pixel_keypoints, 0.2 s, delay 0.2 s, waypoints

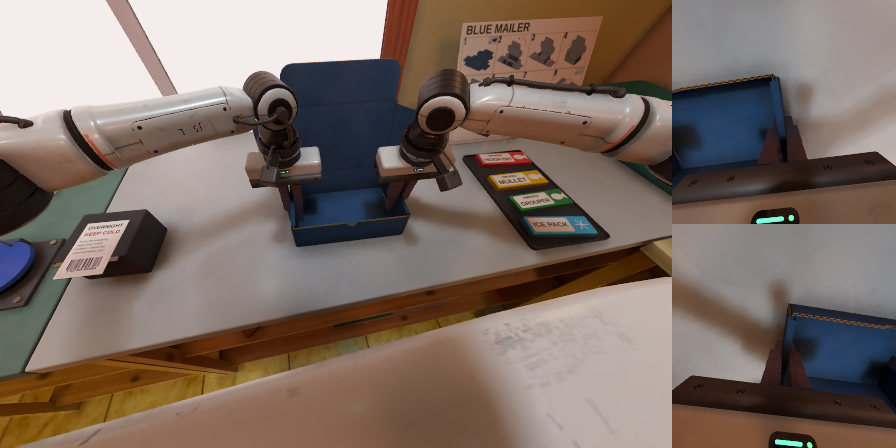R 135 -49 533, -3 44 90, -99 11 -8, 9. L -93 -22 526, 0 58 81, -99 11 -8, 8. Base. Head -14 54. Camera 427, 0 -59 -81

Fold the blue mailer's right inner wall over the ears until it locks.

R568432540558476531550478533 L452428508455487506464486504 B500500501 E499500
